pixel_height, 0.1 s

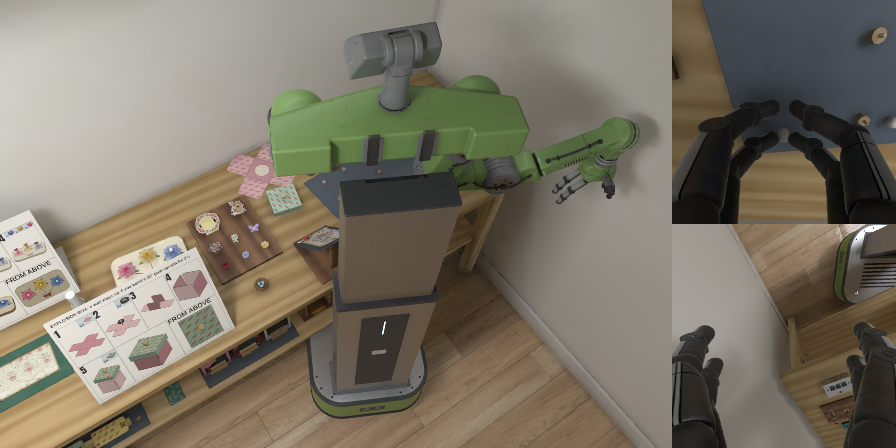R 720 1329 963, 0 100 0, -99 0 -12, 126, tips 18 -74 147, 18 74 147, -18 74 147, -18 -74 147. L 188 1558 1352, 0 100 0, -85 0 -53, 8, tips 18 12 146, 18 -12 146, -18 -12 147, -18 13 147. Base. Camera 1602, 0 84 54, 100 0 0

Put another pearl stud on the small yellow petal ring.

R582192273 L383139058500500500499t500501500i500500500m500501499r500499500 B500500500
